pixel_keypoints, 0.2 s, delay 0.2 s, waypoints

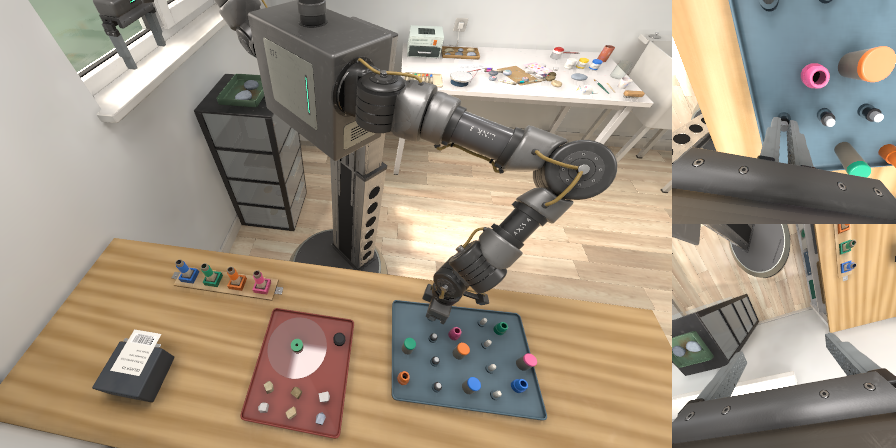R -462 -419 728, -4 58 82, -23 79 -57, 110. L 271 249 835, 2 63 78, -45 70 -56, 11. Base. Camera 1646, -2 -63 -78

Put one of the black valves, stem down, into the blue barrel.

R284154500325224500294261500 L610594466597630473599619468 B501500500
